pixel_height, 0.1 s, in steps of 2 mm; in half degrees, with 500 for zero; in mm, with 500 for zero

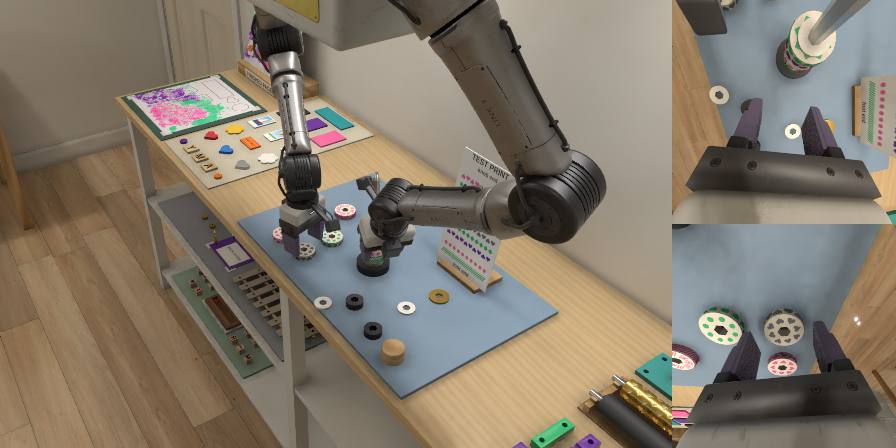R -73 888 1183, 0 100 0, -63 0 -77, 66. L 85 806 1046, -10 89 45, 97 -2 25, 50. Camera 1737, 0 58 81, 100 0 0

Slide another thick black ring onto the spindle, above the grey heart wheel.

R303245417 L377266456484493495500
